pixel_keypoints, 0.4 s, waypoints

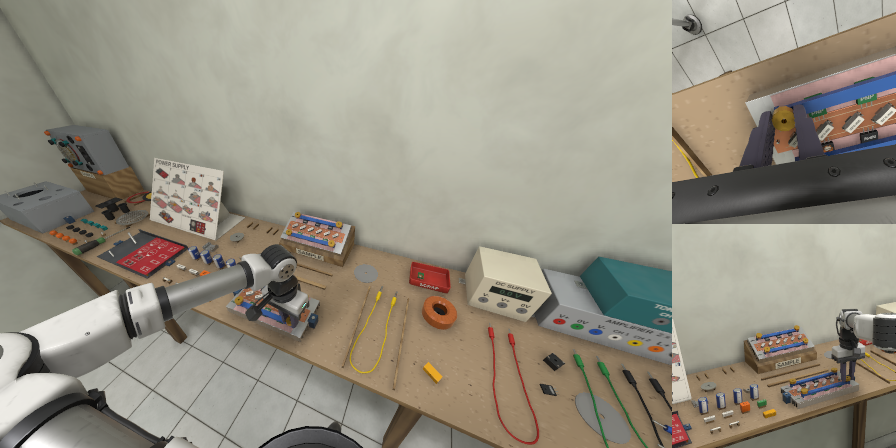R -127 265 621, 0 81 59, -89 -27 37, 22. Base. Camera 637, 0 -81 -59

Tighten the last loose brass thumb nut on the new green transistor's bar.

R448601501462649493446632509 B500500500
